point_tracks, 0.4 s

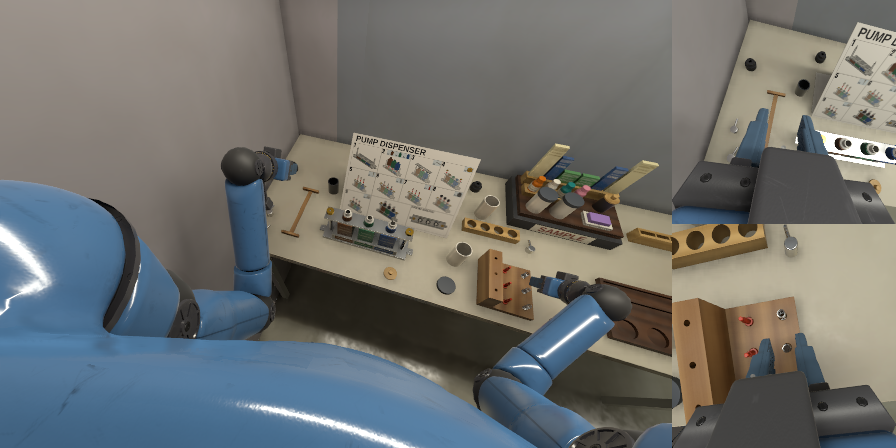R 617 180 778, 15 5 99, 95 26 -16, 28. L -141 -159 723, 19 -21 96, 96 23 -15, 38. Base. Head 18 58. Camera 1653, 0 -53 -85
0: (569.2, 291.1, 0.659)
1: (531.1, 280.2, 0.782)
2: (548.3, 284.9, 0.774)
10: (265.2, 166.1, 0.608)
11: (294.3, 168.2, 0.718)
12: (275.1, 164.2, 0.727)
base: (0.000, 0.000, 0.000)
head: (0.310, 1.017)

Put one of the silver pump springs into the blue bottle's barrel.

0: (556.5, 295.8, 0.695)
1: (522.2, 285.1, 0.817)
2: (538.6, 289.7, 0.809)
10: (265.3, 166.1, 0.608)
11: (294.4, 168.2, 0.718)
12: (275.2, 164.2, 0.727)
head: (0.308, 1.017)
